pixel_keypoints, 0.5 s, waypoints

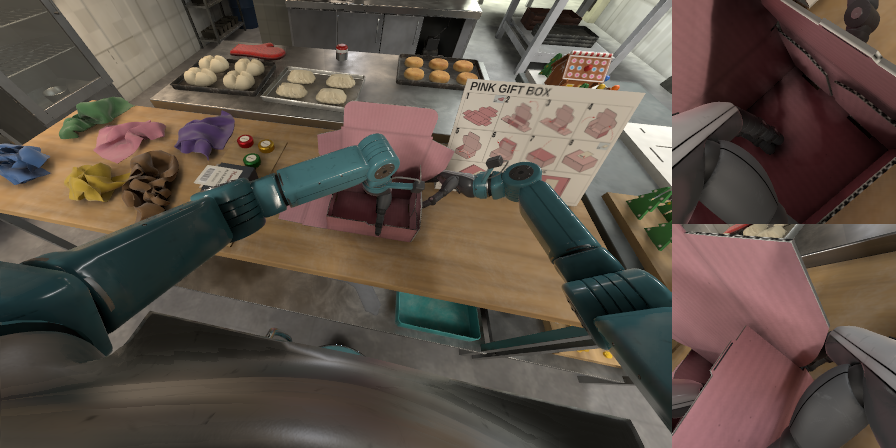R 223 -83 615, -88 42 23, -7 -60 80, 96, tips 17 -8 123, 21 105 125, 4 107 125. L 120 -12 614, 1 85 52, -24 51 -83, 96, tips 15 9 123, 21 -106 124, 6 -103 123. Base. Camera 542, 0 -56 -83

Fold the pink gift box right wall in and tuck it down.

R623424507588471506573440506t499500500i499502499m499496501 L546437532541514520544485521t502498500i500500499m505469492 B500500500
